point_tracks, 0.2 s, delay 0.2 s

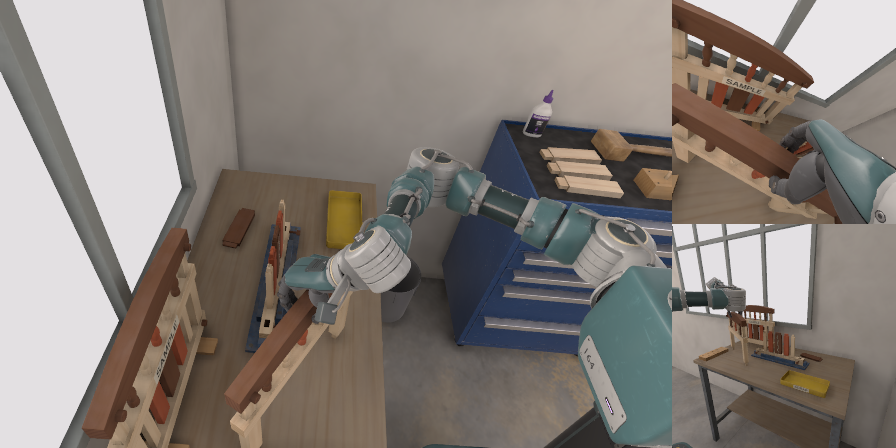R -56 152 755, -9 71 70, -85 -42 32, 35, tips 16 22 124, 24 72 125, 6 72 125, -10 42 57, -22 41 51. Base. Camera 951, 9 -71 -70
0: (306.3, 265.4, 0.671)
1: (316.2, 316.5, 0.746)
2: (290.4, 301.3, 0.764)
3: (0.016, 0.022, 0.124)
4: (0.024, 0.072, 0.125)
5: (0.006, 0.072, 0.125)
6: (-0.010, 0.042, 0.057)
7: (-0.022, 0.041, 0.051)
base: (0.000, 0.000, 0.000)

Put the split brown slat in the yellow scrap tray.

0: (306.3, 265.5, 0.671)
1: (319.0, 318.2, 0.744)
2: (287.9, 299.8, 0.766)
3: (0.016, 0.015, 0.124)
4: (0.024, 0.078, 0.125)
5: (0.006, 0.077, 0.125)
6: (-0.010, 0.041, 0.065)
7: (-0.021, 0.040, 0.058)
